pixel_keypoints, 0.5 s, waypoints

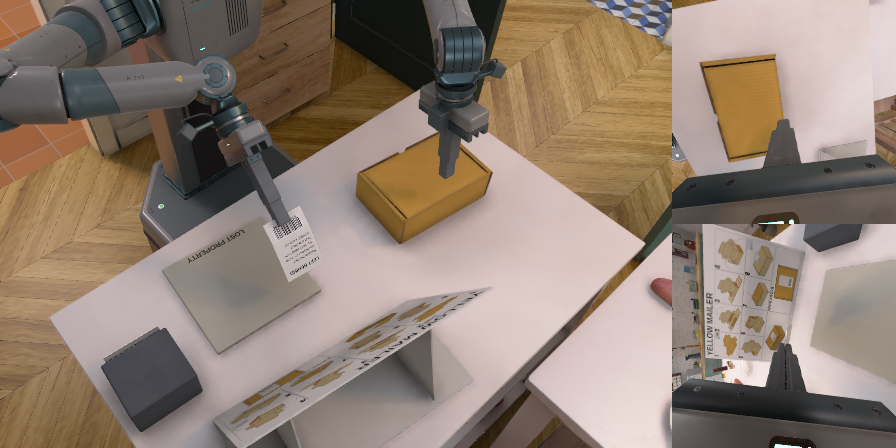R -95 -10 1047, 43 89 16, -41 4 91, 0. L 213 -104 1160, 6 68 73, 58 57 -58, 0. Base. Camera 1021, 3 -60 -80

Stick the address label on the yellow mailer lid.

R513317584541404585538405579 L614343500 B500500500
